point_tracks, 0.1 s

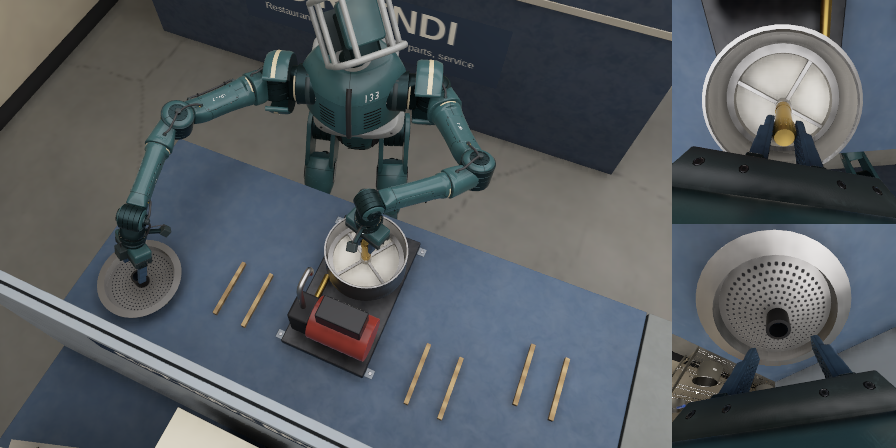R -553 122 1576, -22 66 72, 64 66 -40, 72. L 81 56 1534, 1 48 87, -74 -58 33, 27. Base. Camera 1509, -4 -48 -88
0: (132.1, 239.5, 1.490)
1: (125.2, 256.0, 1.595)
2: (141.9, 279.1, 1.558)
10: (366.8, 221.9, 1.429)
11: (358.6, 238.6, 1.542)
12: (372.0, 249.1, 1.526)
base: (0.000, 0.000, 0.000)

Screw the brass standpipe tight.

10: (366.7, 221.9, 1.429)
11: (363.0, 239.2, 1.541)
12: (366.9, 248.7, 1.527)
